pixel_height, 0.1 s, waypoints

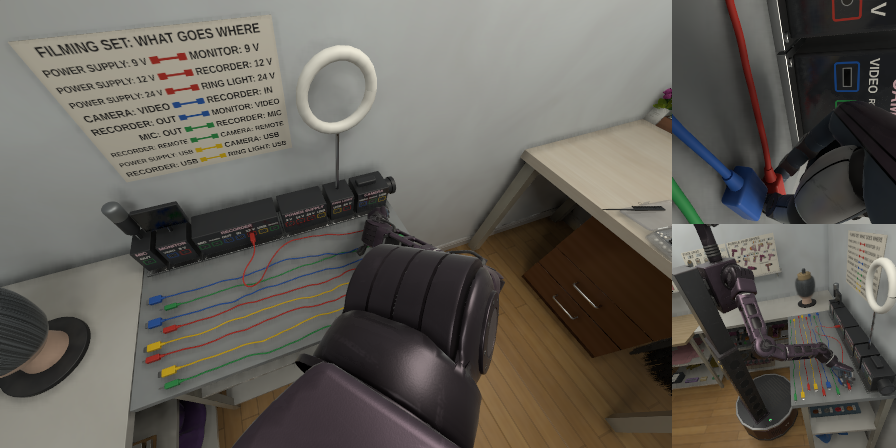R 158 686 528, 59 77 26, -37 -3 93, 1, tips 11 30 104, 13 50 106, 6 37 60, -8 34 53, -18 33 48. Base. Head -59 52. Camera 697, 0 79 61, 100 0 0

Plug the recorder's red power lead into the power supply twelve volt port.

R384221031500500501499t501511497i502487496m500500496r500500497l501500499 B500499500 E503500
